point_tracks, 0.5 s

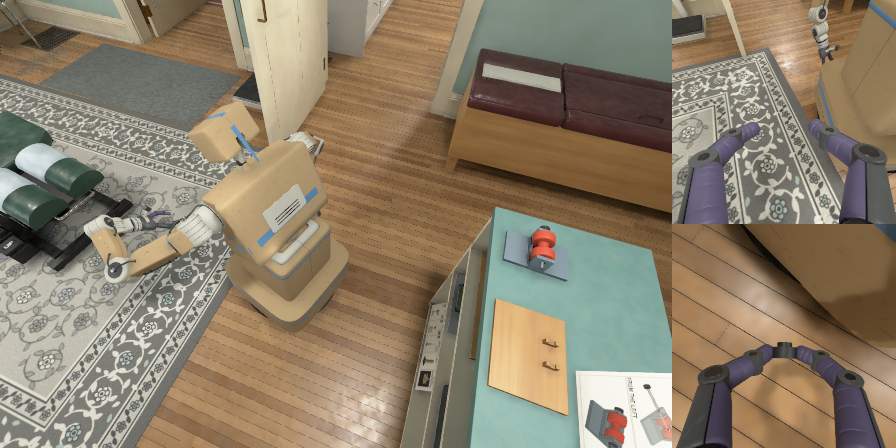R -147 -21 1944, 6 90 44, -99 11 -10, 19, tips 0 -18 145, 0 18 146. L -745 -28 1434, 51 -19 84, 77 53 -35, 51, tips 0 34 146, 0 -34 147. Base. Camera 1656, 2 -57 -82
0: (309.4, 201.5, 1.891)
1: (314.3, 219.2, 1.946)
2: (308.0, 219.9, 1.942)
3: (0.000, -0.018, 0.145)
4: (0.000, 0.018, 0.146)
10: (144.0, 221.8, 1.333)
11: (175.5, 221.0, 1.422)
12: (166.3, 212.8, 1.446)
13: (0.000, 0.034, 0.146)
14: (0.000, -0.034, 0.147)
base: (0.000, 0.000, 0.000)

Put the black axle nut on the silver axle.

0: (308.6, 197.9, 1.885)
1: (312.4, 215.9, 1.938)
2: (308.4, 216.3, 1.936)
3: (0.000, 0.006, 0.133)
4: (0.000, -0.018, 0.126)
10: (144.0, 221.8, 1.333)
11: (175.5, 221.0, 1.421)
12: (166.3, 212.8, 1.446)
14: (0.000, -0.033, 0.147)
